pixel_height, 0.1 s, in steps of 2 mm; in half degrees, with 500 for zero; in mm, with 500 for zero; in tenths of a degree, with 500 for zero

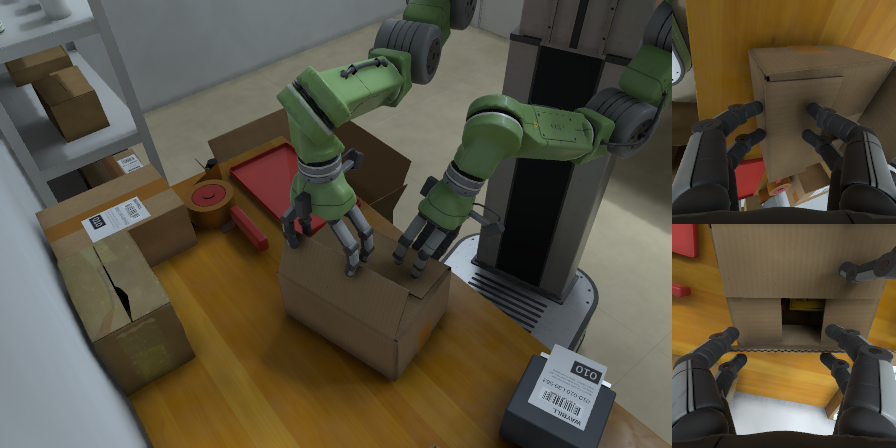R -55 598 580, -1 100 -2, 81 0 -59, 96, tips 18 -58 147, 18 54 147, -18 53 147, -18 -55 147. L 90 664 611, -41 90 -13, -55 -35 -76, 48, tips 18 33 147, 18 -31 146, -18 -30 147, -18 31 147. Base. Camera 1536, -5 69 73, 100 7 0

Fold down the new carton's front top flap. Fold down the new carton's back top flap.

R338248457501499499504t500499500i500504500m500506499r500497500 L417257435501500499498t501499500i500501500m500500500r500500499 B500500500
